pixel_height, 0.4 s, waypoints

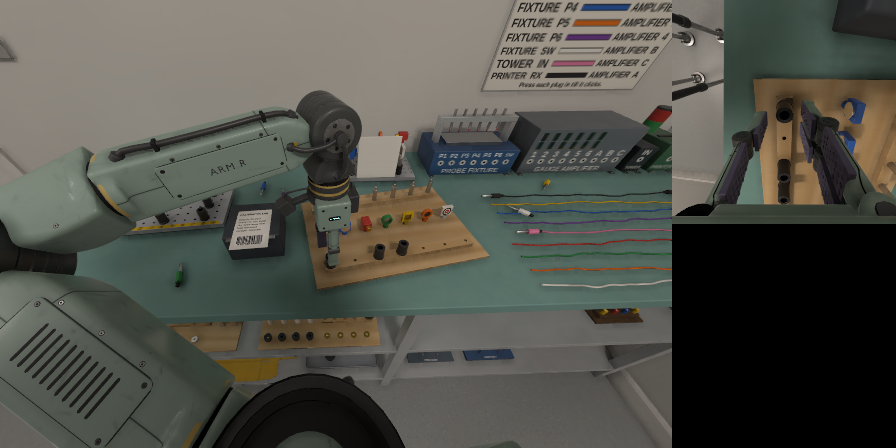R -11 375 313, 0 100 0, -22 0 98, 38. Base. Camera 451, 0 70 71, 100 0 0

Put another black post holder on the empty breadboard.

R330257044
